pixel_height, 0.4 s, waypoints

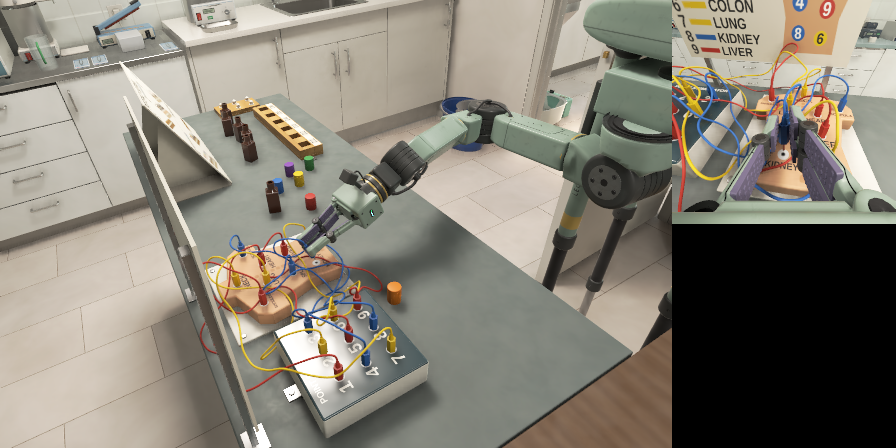R -81 524 632, -76 35 -55, -59 -2 80, 13. Base. Camera 611, -4 60 80, 100 7 0

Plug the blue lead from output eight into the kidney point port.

R312245082500500500498 B500500500
